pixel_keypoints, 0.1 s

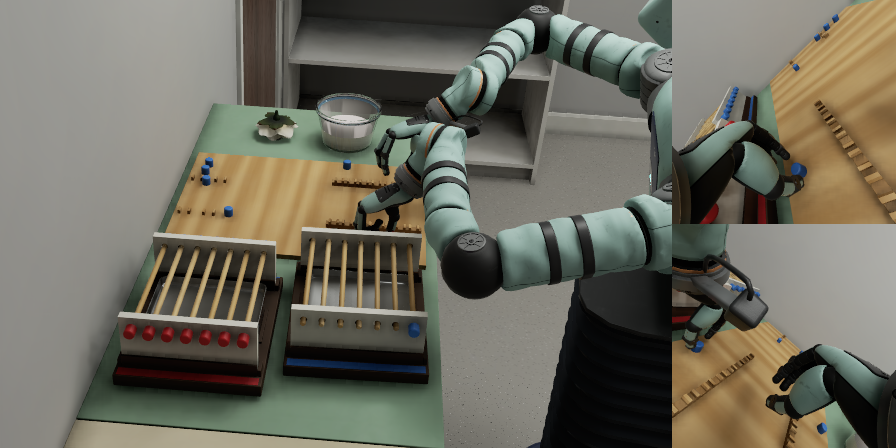R 106 -98 1632, -27 89 37, -96 -23 -16, 14, tips 13 26 105, 20 53 106, 6 53 105. L 66 24 1539, -4 84 54, 98 -7 18, 14, tips 13 -21 104, 13 -59 105, 6 -36 63. Base. Camera 890, 4 -84 -54

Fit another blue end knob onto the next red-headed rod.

R576327500566422500547414500i500500500m500500500 L541439504548527504526529504t500500500i500500500m500500500 B500500500
